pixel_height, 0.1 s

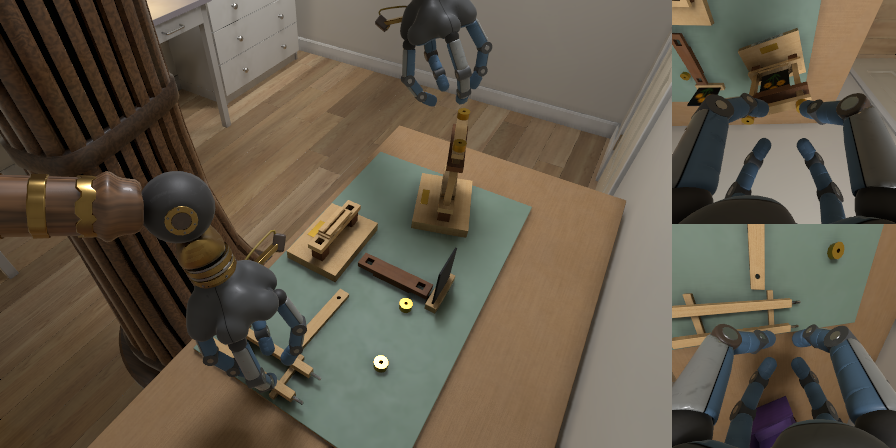R -112 613 313, 26 95 -19, 17 -24 -96, 38, tips 0 -29 179, 29 0 179, 0 29 179, -29 0 179. L 214 430 776, 33 93 -16, -18 23 96, 63, tips 0 41 179, 41 0 178, 0 -41 179, -41 -1 179. Base. Camera 720, -1 72 70, 100 2 0

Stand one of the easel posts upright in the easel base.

R267365094506500509501t500500500i501500499m500501499r499500499 L451088290500500500501t500500500i501500500m499500499r499500500 B500500500
